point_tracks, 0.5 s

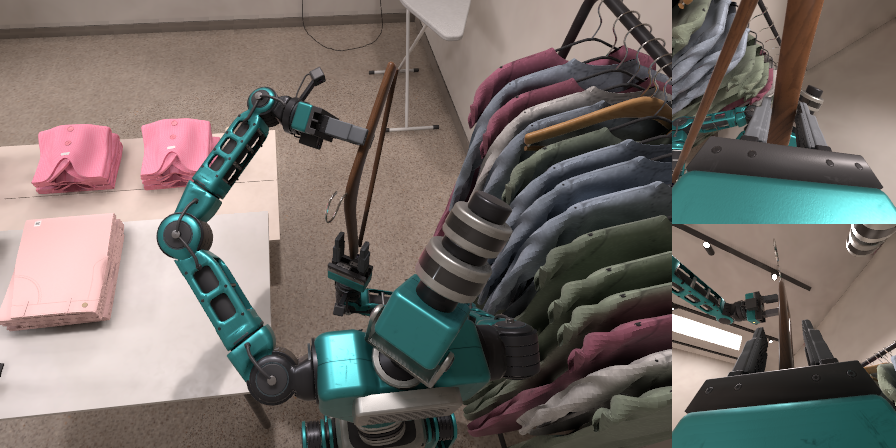R 35 44 951, 2 -70 -71, 89 34 -31, 50. L 49 -157 789, 89 35 -30, -33 3 -94, 35. Camera 1253, 2 -57 -82
0: (348.5, 276.9, 1.036)
1: (336.9, 237.6, 0.961)
2: (365.5, 249.0, 0.940)
10: (304.8, 118.6, 0.825)
11: (357.9, 134.3, 0.763)
12: (366.1, 139.0, 0.815)

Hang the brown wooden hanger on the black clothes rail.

0: (348.7, 274.9, 1.030)
1: (345.1, 238.5, 0.949)
2: (357.4, 243.3, 0.940)
10: (304.7, 118.6, 0.824)
11: (360.6, 135.8, 0.779)
12: (363.7, 137.5, 0.798)
